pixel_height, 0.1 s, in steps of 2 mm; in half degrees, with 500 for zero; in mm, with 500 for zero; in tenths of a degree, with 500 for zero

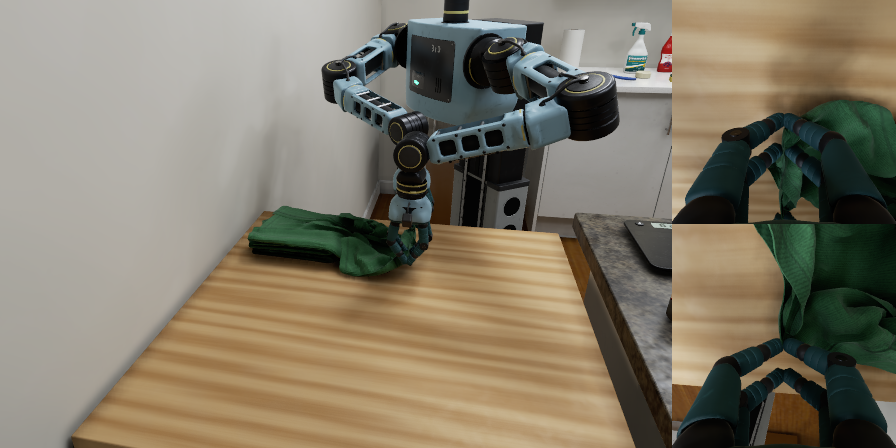R 176 520 1119, 11 99 -2, -97 11 22, 0, tips 18 -7 128, 19 7 128, -19 5 127, -19 -5 128. L 141 521 955, -1 100 0, -98 -1 22, 0, tips 18 5 131, 19 -5 132, -19 -8 130, -19 8 130. Base. Camera 1425, -1 43 90, 100 2 0

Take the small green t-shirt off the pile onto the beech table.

R414227442499500499500t500513494i500480488m500482489r500519489 L408261442500500500500t500479488i500531479m500525485r500475485 B500500500
